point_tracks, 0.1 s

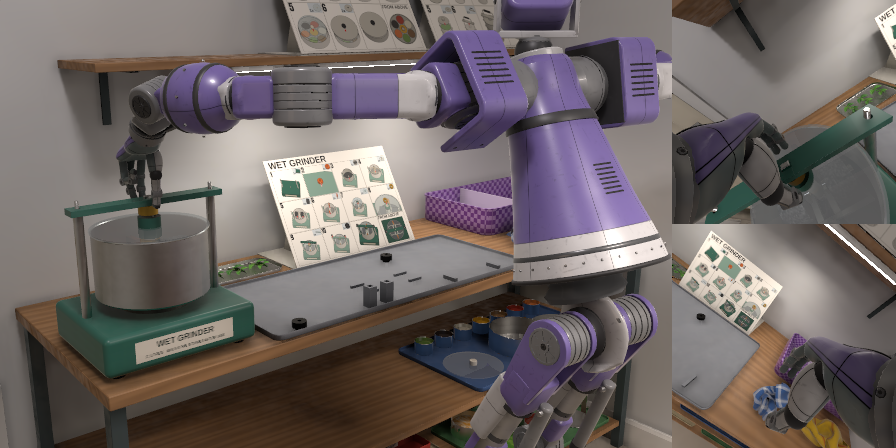R 564 -192 1954, 1 97 26, -65 -19 74, 61, tips 15 9 124, 23 85 126, 6 85 125, -10 40 66. L -361 -51 1430, 2 96 28, 64 20 -75, 61, tips 15 -9 124, 23 -84 126, 6 -85 125, -10 -40 65. Base. Camera 610, 0 -97 -26
0: (554.5, 102.9, 1.924)
1: (564.9, 151.1, 1.925)
2: (538.1, 147.4, 1.984)
3: (0.015, 0.009, 0.124)
4: (0.023, 0.085, 0.126)
5: (0.006, 0.085, 0.125)
6: (-0.010, 0.040, 0.066)
10: (139.9, 134.0, 1.396)
11: (155.5, 200.2, 1.400)
12: (136.5, 192.8, 1.460)
13: (0.015, -0.009, 0.124)
14: (0.023, -0.084, 0.126)
15: (0.006, -0.085, 0.125)
16: (-0.010, -0.040, 0.065)
base: (0.000, 0.000, 0.000)

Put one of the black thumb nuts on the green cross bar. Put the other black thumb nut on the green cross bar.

0: (554.5, 102.5, 1.923)
1: (565.0, 150.8, 1.924)
2: (538.1, 147.1, 1.984)
10: (139.9, 133.4, 1.396)
11: (155.5, 199.8, 1.399)
12: (136.4, 192.3, 1.460)
13: (0.015, -0.008, 0.124)
14: (0.023, -0.085, 0.126)
